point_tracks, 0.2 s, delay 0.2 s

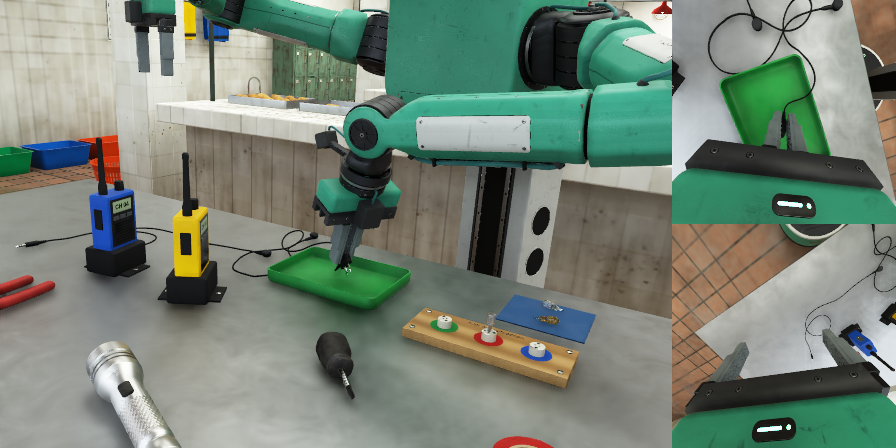R -339 -293 1042, -4 96 29, 60 26 -76, 110. L 9 44 826, -22 81 55, 87 -10 49, 9. Camera 1174, 4 -96 -29
0: (150.6, -2.3, 1.007)
1: (142.3, 65.0, 1.092)
2: (167.1, 68.2, 0.993)
10: (360.5, 184.0, 0.760)
11: (349.2, 251.2, 0.833)
12: (332.4, 253.6, 0.819)

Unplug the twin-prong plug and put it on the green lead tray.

0: (150.7, -2.6, 1.007)
1: (142.3, 64.7, 1.091)
2: (167.0, 67.9, 0.993)
10: (360.9, 193.3, 0.764)
11: (347.1, 259.7, 0.835)
12: (335.5, 261.5, 0.825)
